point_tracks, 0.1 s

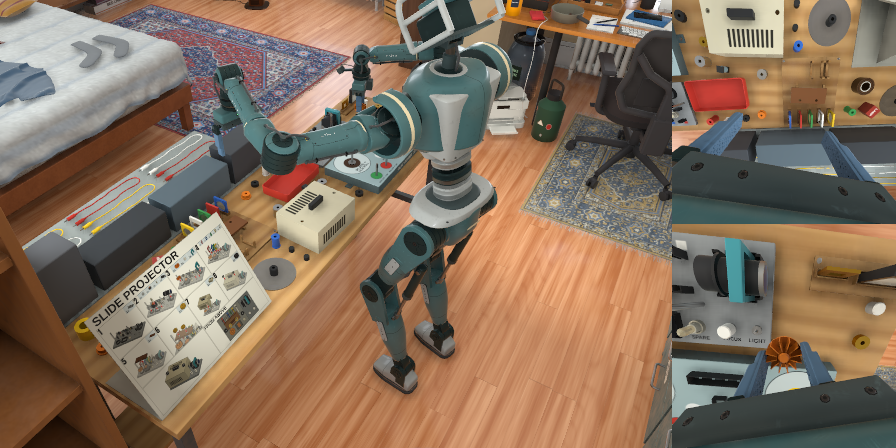R 95 -461 2184, 1 74 67, 22 -65 72, 45. L -280 -233 1618, 1 75 66, -73 46 -50, 110. Base. Camera 1201, -1 -75 -67
0: (360.1, 76.4, 2.104)
1: (357.8, 108.9, 2.161)
2: (361.0, 100.5, 2.208)
10: (232.5, 105.2, 1.539)
11: (219.1, 150.9, 1.586)
12: (256.1, 133.7, 1.651)
base: (0.000, 0.000, 0.000)

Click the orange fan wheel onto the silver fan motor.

0: (354.1, 81.8, 2.066)
1: (351.7, 114.0, 2.127)
2: (355.5, 106.8, 2.166)
10: (232.5, 105.3, 1.539)
11: (219.0, 151.1, 1.585)
12: (256.0, 133.8, 1.651)
